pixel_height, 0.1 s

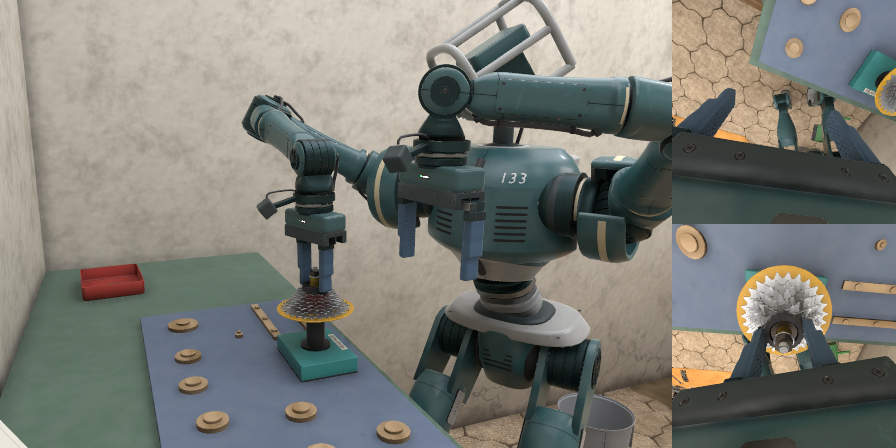R -34 288 919, 1 100 0, -64 1 77, 44. L 129 189 699, -1 100 0, -51 -1 86, 110. Base. Camera 445, 0 20 98, 100 0 0

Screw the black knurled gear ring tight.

R315280157501559500491 L435257257 B500500500
